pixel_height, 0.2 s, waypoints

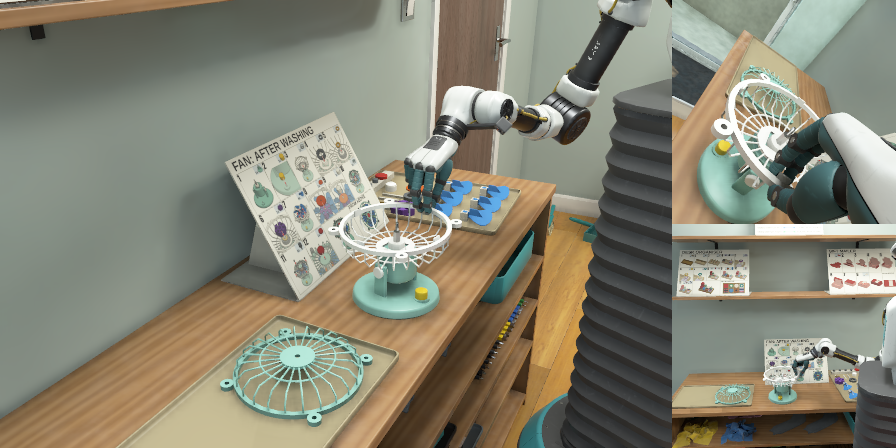R 169 464 1113, -13 98 -17, -65 -21 -73, 6, tips 15 37 124, 23 57 125, 6 57 126, -10 43 56, -22 41 51. Base. Camera 627, -1 41 91, 100 2 0

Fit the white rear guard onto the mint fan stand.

R428206162500500500494t501519493i498490496m499487493r500499500l500500500 B500500500
